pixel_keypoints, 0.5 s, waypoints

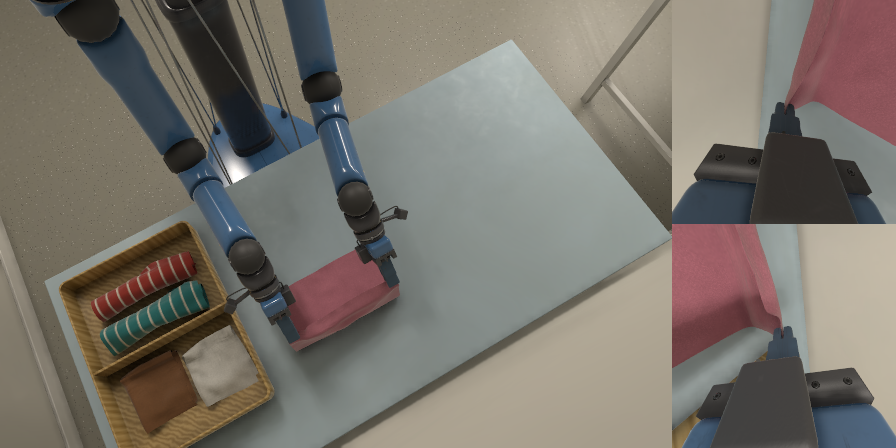R -100 254 1176, 40 83 39, 28 30 -91, 2. L 130 131 1206, 40 83 40, -29 -30 91, 2. Base. Camera 1318, -4 -31 -95

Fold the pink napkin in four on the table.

R424577531445633531447637537 L525496530541555530544558535 B500500500
